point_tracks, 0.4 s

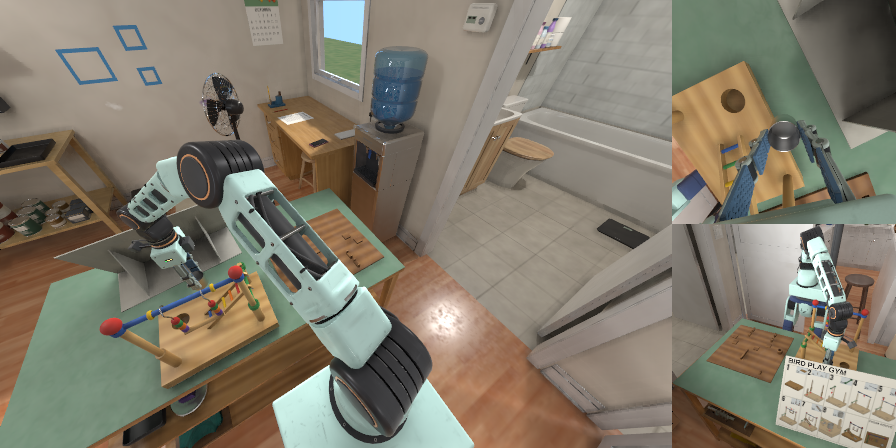R -459 172 728, 0 71 71, -38 -65 65, 48. Base. Camera 751, 0 -71 -71
0: (175.4, 253.2, 0.643)
1: (193.6, 284.5, 0.706)
2: (194.1, 267.7, 0.750)
base: (0.000, 0.000, 0.000)

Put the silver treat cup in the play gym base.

0: (150.0, 280.0, 0.585)
1: (171.3, 310.4, 0.650)
2: (175.0, 293.0, 0.689)
